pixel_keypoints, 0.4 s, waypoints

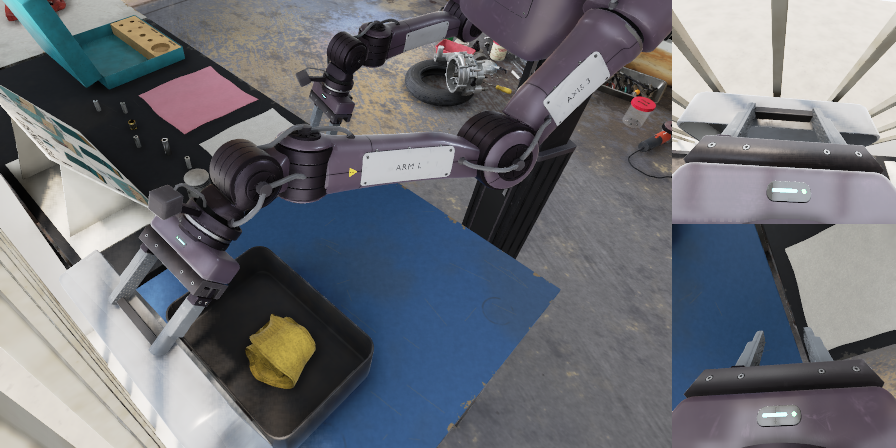R -38 -207 1104, -29 74 61, -51 -66 55, 56. L -226 110 542, -59 80 3, -71 -54 44, 80. Base. Camera 820, 3 -65 -75

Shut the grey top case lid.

R499299500492381500477355500 L429452578356539576396599593 B500500500
